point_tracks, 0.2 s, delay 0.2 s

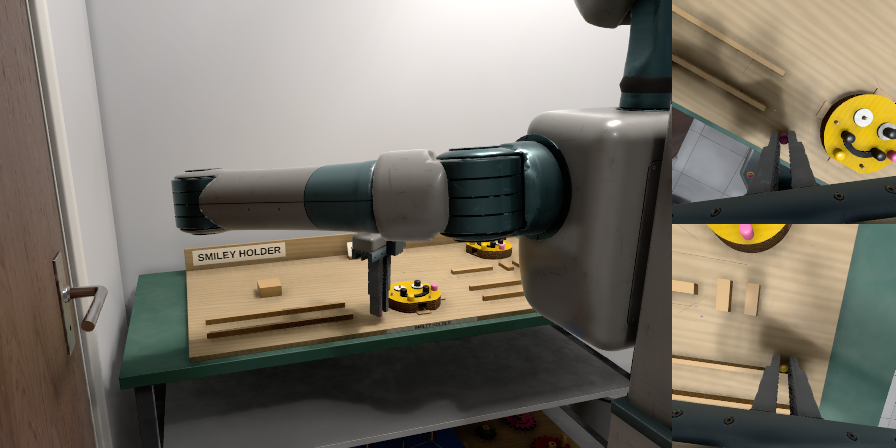R 553 108 1346, 1 96 28, 96 -9 25, 13. L 88 169 1120, 1 96 28, 59 -23 77, 13. Base. Camera 1334, -1 -96 -28
0: (566.0, 220.0, 1.313)
1: (555.0, 267.9, 1.342)
2: (566.8, 266.5, 1.350)
10: (378.8, 250.1, 1.086)
11: (382.4, 303.2, 1.132)
12: (373.7, 308.8, 1.107)
base: (0.000, 0.000, 0.000)

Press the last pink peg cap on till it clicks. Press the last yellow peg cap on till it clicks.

0: (566.1, 220.0, 1.313)
1: (557.5, 267.6, 1.344)
2: (564.5, 266.8, 1.349)
10: (392.0, 225.0, 1.141)
11: (391.5, 277.3, 1.183)
12: (389.7, 280.6, 1.165)
